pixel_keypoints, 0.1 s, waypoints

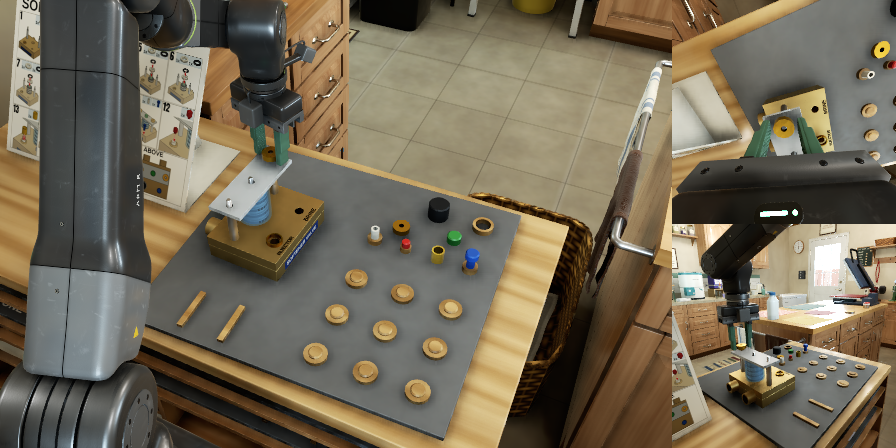R -106 -119 1114, 1 71 71, 78 44 -45, 38. Base. Camera 1677, -1 -71 -71

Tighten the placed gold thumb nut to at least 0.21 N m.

R429297500426383496444397504 B500500500
